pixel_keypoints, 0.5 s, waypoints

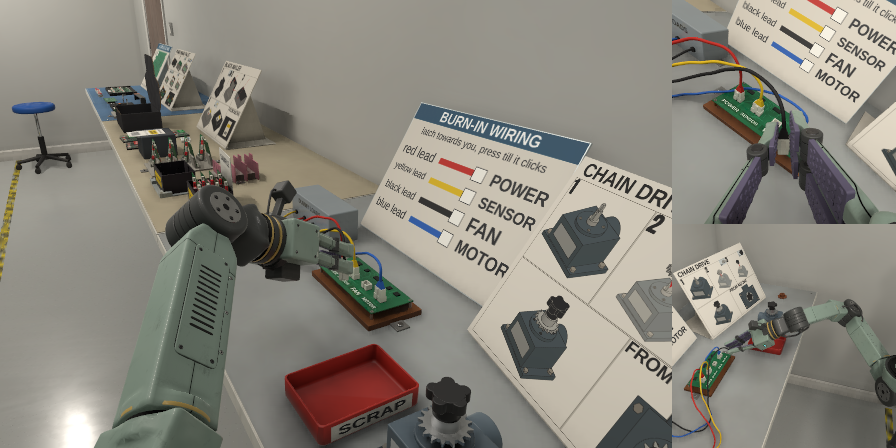R 3 52 752, 61 21 76, 79 -12 -60, 12. Camera 1296, 0 -92 -39

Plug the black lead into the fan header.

R447566604513547547519554551
